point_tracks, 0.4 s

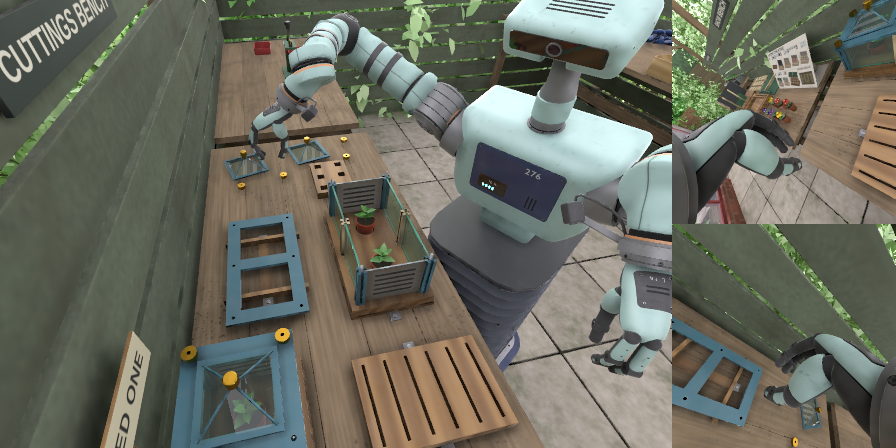R -140 -153 739, 1 72 69, -100 -3 4, 29, tips 13 19 104, 20 60 105, 6 60 105. L 324 150 414, 1 73 69, 23 -67 70, 17, tips 13 -24 105, 20 -54 105, 5 -54 105. Base. Camera 690, -1 -72 -69
0: (262.3, 98.7, 0.656)
1: (281.9, 152.8, 0.738)
2: (259.6, 152.4, 0.740)
3: (0.013, 0.019, 0.104)
4: (0.020, 0.060, 0.105)
5: (0.006, 0.060, 0.105)
10: (665.6, 287.5, 0.332)
11: (595.9, 332.3, 0.428)
12: (605.7, 360.5, 0.401)
13: (0.013, -0.024, 0.105)
14: (0.020, -0.054, 0.105)
15: (0.005, -0.054, 0.105)
base: (0.000, 0.000, 0.000)

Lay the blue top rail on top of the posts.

0: (256.6, 108.0, 0.651)
1: (279.7, 162.6, 0.729)
2: (251.8, 160.0, 0.737)
3: (0.013, 0.010, 0.104)
4: (0.020, 0.069, 0.105)
5: (0.006, 0.069, 0.105)
10: (665.8, 286.4, 0.332)
11: (596.2, 331.5, 0.428)
12: (605.9, 359.6, 0.402)
13: (0.013, -0.025, 0.105)
